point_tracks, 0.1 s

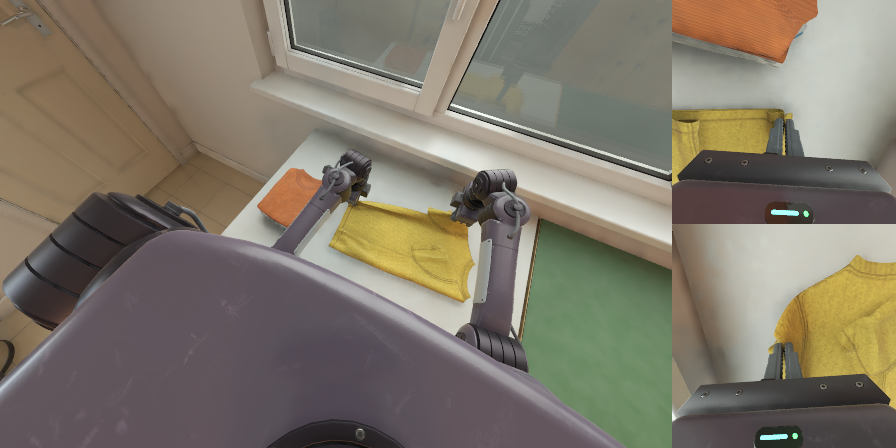R 377 -25 706, 9 31 95, -43 87 -25, 4. L 67 -87 780, 8 31 95, 42 -87 25, 3. Base. Camera 682, 0 -47 -88
0: (473.4, 199.6, 0.593)
1: (455.5, 211.9, 0.709)
2: (453.3, 218.4, 0.703)
10: (354.5, 181.4, 0.667)
11: (355.7, 195.3, 0.783)
12: (353.0, 201.0, 0.778)
base: (0.000, 0.000, 0.000)

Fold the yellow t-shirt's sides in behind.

0: (474.3, 204.9, 0.571)
1: (456.3, 215.1, 0.688)
2: (454.2, 220.9, 0.684)
10: (352.7, 184.2, 0.656)
11: (354.8, 196.3, 0.774)
12: (352.5, 201.3, 0.770)
